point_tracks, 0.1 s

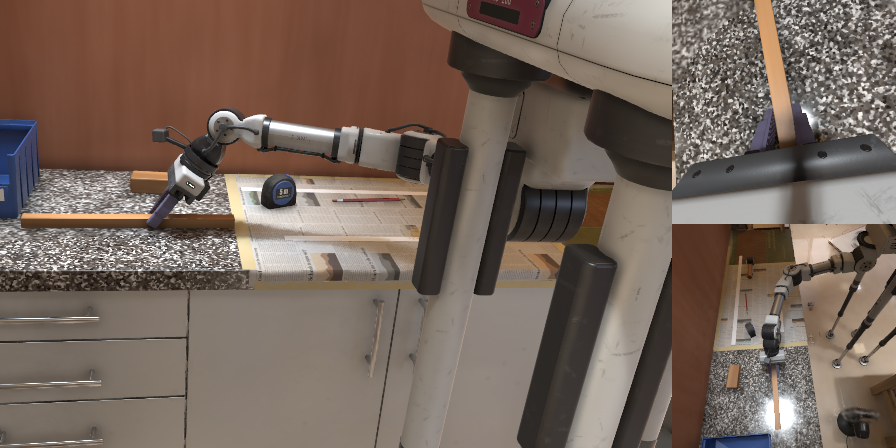R -343 -13 1316, -64 75 17, -24 -40 88, 24. Camera 542, 10 -92 -38
0: (192.3, 167.9, 1.296)
1: (153.7, 220.8, 1.297)
2: (153.5, 211.7, 1.335)

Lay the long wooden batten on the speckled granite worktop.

0: (194.6, 155.2, 1.290)
1: (156.0, 206.0, 1.302)
2: (155.9, 201.9, 1.320)
